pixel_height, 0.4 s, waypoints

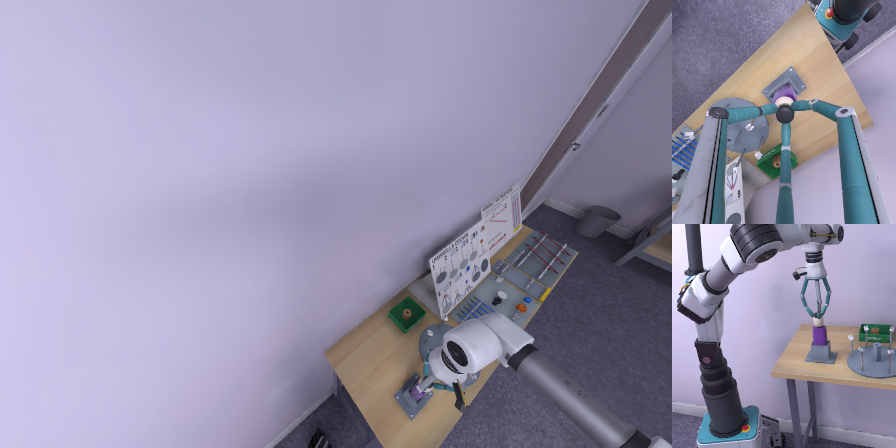R 266 776 163, 0 100 0, -85 0 53, 26, tips 0 -18 198, 19 8 199, -15 13 199. Base. Camera 969, 0 68 73, 100 0 0

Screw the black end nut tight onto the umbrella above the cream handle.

R428380193500500500508t500496500i503503500m495501500 B500500500
